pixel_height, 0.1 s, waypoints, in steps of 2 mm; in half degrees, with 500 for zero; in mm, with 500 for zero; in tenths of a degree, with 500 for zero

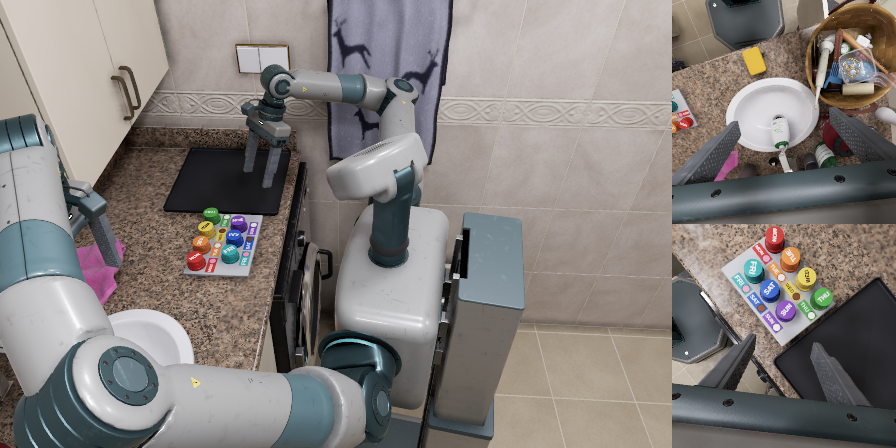R -220 879 1167, -27 94 -22, -64 0 77, 80. L -377 618 533, 0 100 0, -22 0 -98, 128. Base. Camera 1918, -1 67 74, 100 1 0

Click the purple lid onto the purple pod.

done
